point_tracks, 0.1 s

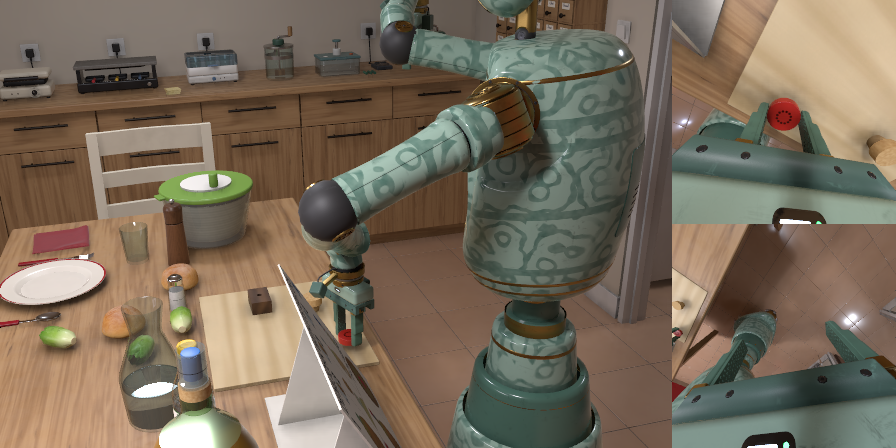R 200 -418 1853, 3 93 37, 40 -35 85, 110. L 25 220 1452, 3 93 37, -59 -29 76, 43. Base. Camera 1533, -3 -93 -37
0: (413.7, 10.9, 1.808)
1: (405.2, 63.8, 1.798)
2: (420.8, 55.5, 1.908)
10: (346.3, 279.0, 1.408)
11: (338.5, 326.7, 1.476)
12: (357.2, 339.3, 1.428)
base: (0.000, 0.000, 0.000)

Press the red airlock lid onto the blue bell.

0: (413.8, 10.9, 1.808)
1: (405.3, 63.8, 1.798)
2: (420.9, 55.5, 1.908)
10: (345.8, 261.3, 1.385)
11: (339.3, 311.6, 1.449)
12: (355.4, 321.8, 1.409)
